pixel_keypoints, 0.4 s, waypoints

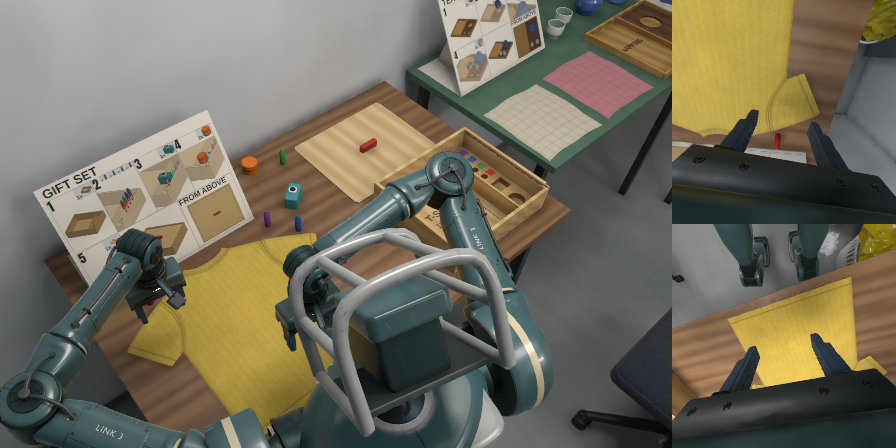R -49 205 1123, -1 64 77, -82 44 -37, 72. L -351 170 1207, -4 61 80, -84 41 -35, 69. Base. Camera 1172, 1 -64 -76

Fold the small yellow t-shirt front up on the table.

R433673485455701486419739486 L306602519300659520334631518 B500500500
